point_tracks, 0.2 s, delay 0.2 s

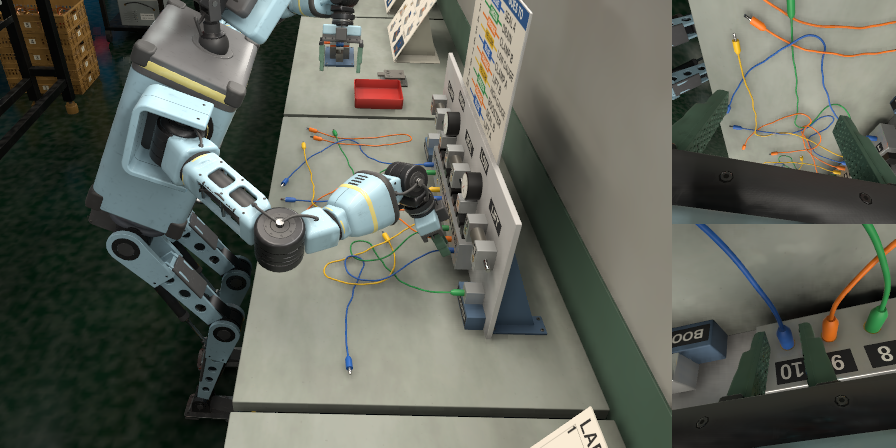R 247 50 1340, 48 69 54, -1 -61 79, 29. L 12 -466 1739, -6 96 28, 100 8 -5, 98. Base. Camera 912, 2 -80 -60
0: (421.4, 207.8, 1.275)
1: (444.0, 251.5, 1.320)
2: (440.7, 238.0, 1.359)
10: (341.5, 24.7, 1.705)
11: (358.7, 68.3, 1.735)
12: (319.3, 65.8, 1.742)
base: (0.000, 0.000, 0.000)

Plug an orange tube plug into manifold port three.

0: (393.6, 199.1, 1.235)
1: (419.1, 244.2, 1.286)
2: (405.0, 223.9, 1.344)
10: (344.2, 46.9, 1.725)
11: (344.4, 91.4, 1.737)
12: (320.3, 81.5, 1.788)
